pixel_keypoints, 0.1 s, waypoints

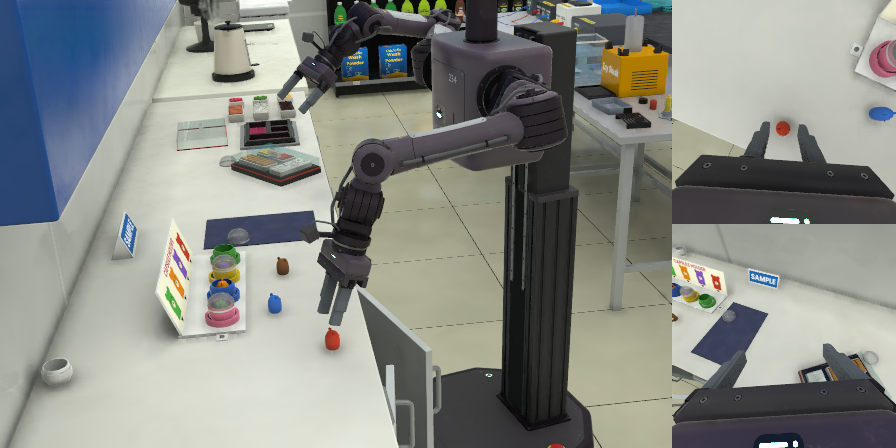R -112 -318 2206, -65 76 -1, -50 -41 76, 110. L -11 158 1516, -26 94 24, -42 -33 85, 40. Base. Camera 1664, -6 -92 -39

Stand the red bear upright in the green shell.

R486264500468327500445305500 L510543502 B500499500
